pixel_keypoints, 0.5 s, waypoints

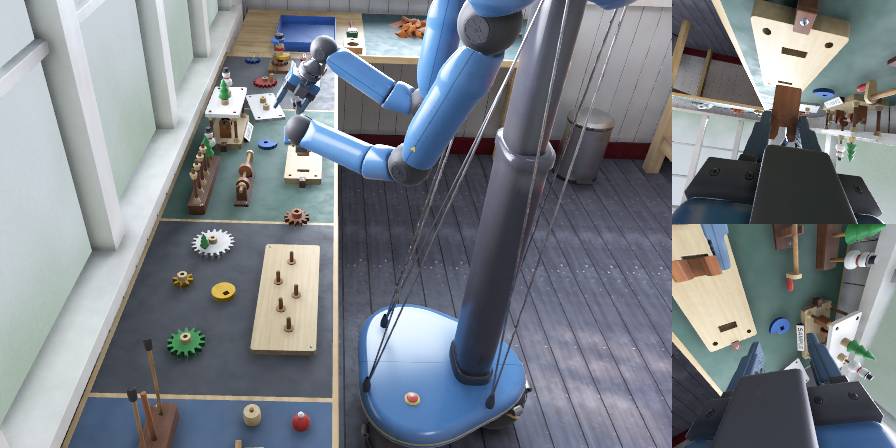R -146 -346 1775, -50 60 62, -86 -36 -35, 60. L -95 -242 1715, -2 -3 100, -100 -3 -2, 35. Base. Camera 1774, 3 -80 -59

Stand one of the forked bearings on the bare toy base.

R470281500 L465373502459380502474381502 B500500500
